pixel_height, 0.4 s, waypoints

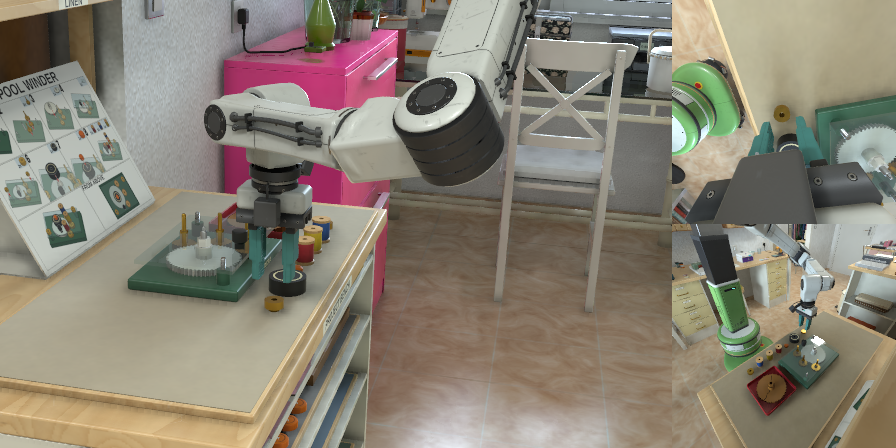R -71 483 1237, 0 100 0, -98 0 22, 34. Base. Camera 554, 1 32 95, 100 -3 0

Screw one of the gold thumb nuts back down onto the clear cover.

R273299027500499500500 B500500500
